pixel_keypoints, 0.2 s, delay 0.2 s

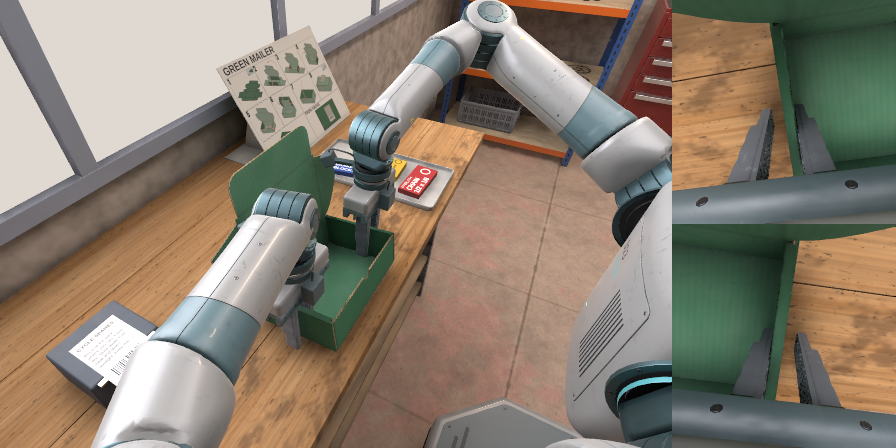R 63 45 822, 0 75 67, 50 -58 65, 26. L -62 186 665, 0 75 67, 50 -58 64, 25. Base. Camera 606, 0 -75 -66

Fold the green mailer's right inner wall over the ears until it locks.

R533466505525540507533524502 L458597502470650499456677504 B500500500
